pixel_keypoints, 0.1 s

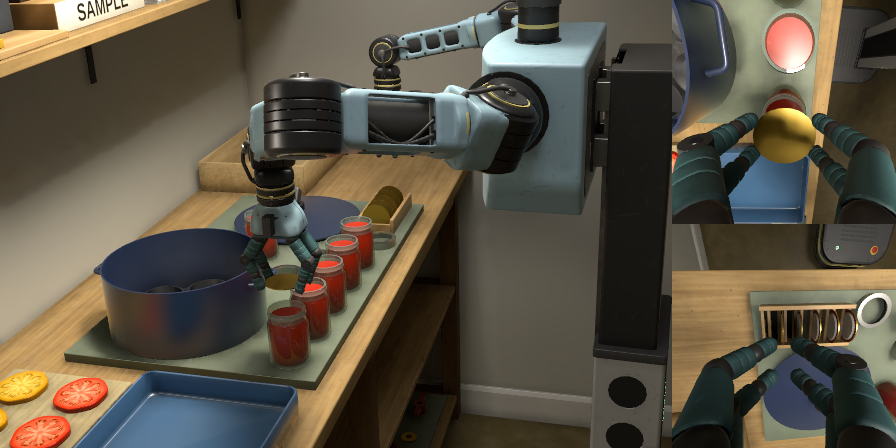R 119 -168 2063, 4 95 30, -31 30 -90, 12, tips 19 -14 131, 19 14 131, -19 14 131, -19 -14 131. L -83 87 1455, 6 93 37, 95 6 -30, 50, tips 19 34 131, 19 -32 131, -19 -32 131, -19 33 131. Base. Camera 777, -6 -93 -37

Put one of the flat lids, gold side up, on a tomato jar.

R551321503553398502551401505t500500500i500500500m500500501r500500500 L441489503467596504429591503t500500499i500503500m500503500r500496499
